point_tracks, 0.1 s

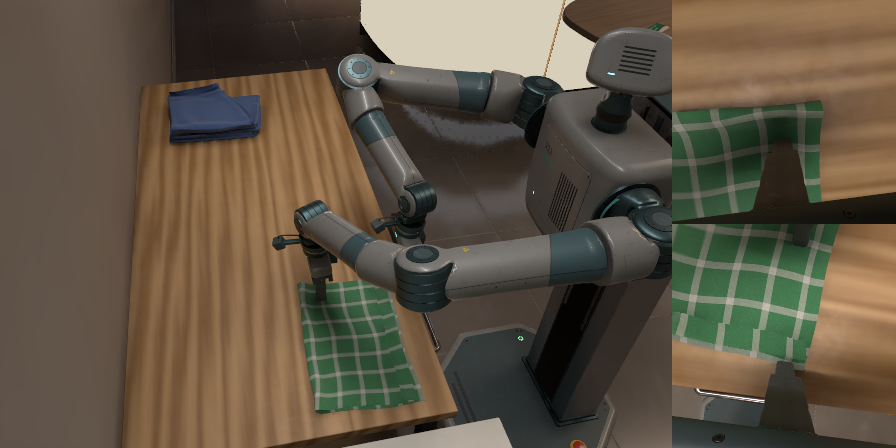R 142 137 1521, -15 74 66, -20 -67 71, 0. L -37 177 1504, 5 72 69, -20 -67 72, 0. Base. Camera 1972, 0 -73 -68
0: (402.2, 243.4, 1.443)
1: (392.7, 280.6, 1.514)
2: (390.6, 274.7, 1.529)
10: (316.9, 261.3, 1.421)
11: (319.4, 291.2, 1.511)
12: (320.9, 297.2, 1.497)
base: (0.000, 0.000, 0.000)

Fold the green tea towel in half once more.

0: (388.6, 244.8, 1.438)
1: (381.4, 282.0, 1.510)
2: (379.4, 276.0, 1.525)
10: (316.8, 262.9, 1.425)
11: (319.5, 292.5, 1.515)
12: (321.0, 298.6, 1.501)
